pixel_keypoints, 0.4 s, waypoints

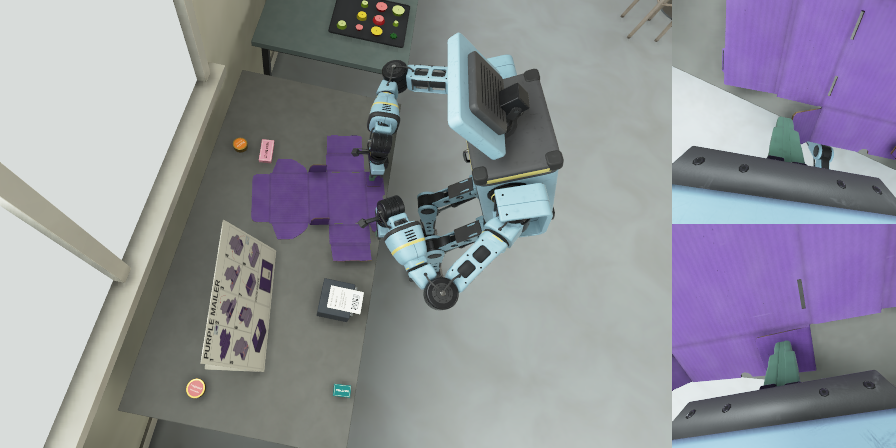R 144 -186 1666, -9 50 86, -6 -87 49, 0. L 157 33 1530, -9 41 91, -5 -91 40, 0. Base. Camera 1464, 9 -39 -92

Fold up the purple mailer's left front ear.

R540402503535435501534426504 L547478505540492506541504504 B500500500
